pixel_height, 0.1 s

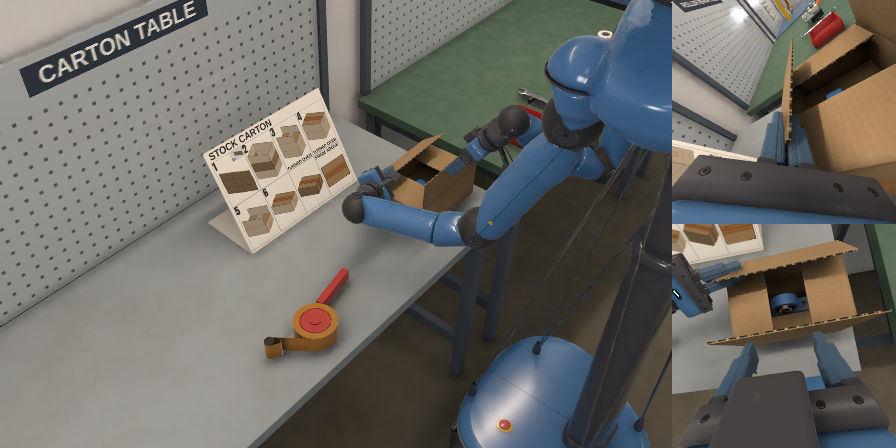R 296 1134 1448, -42 82 38, 66 0 75, 72. L 117 1210 1504, 42 22 88, 47 78 -41, 7. Base. Camera 1348, -2 68 73, 100 2 0

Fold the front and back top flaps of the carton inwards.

R454169183500500501500 L389173135505501505493 B500500500
